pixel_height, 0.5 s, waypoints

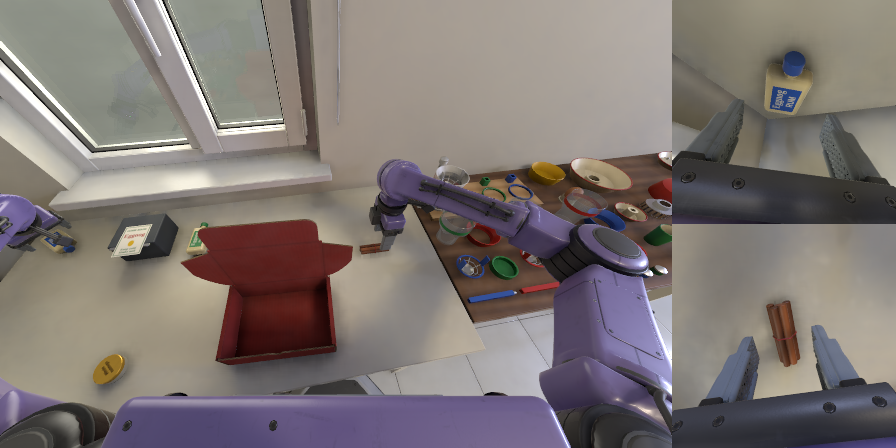R 132 520 366, 0 100 0, 14 0 -99, 55. L -817 515 369, -54 79 29, -47 0 -88, 78. Base. Head 0 52. Camera 586, 0 78 62, 100 0 0

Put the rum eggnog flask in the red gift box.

R374243029501502500500 L058241025499501498500 B500500500 E500500
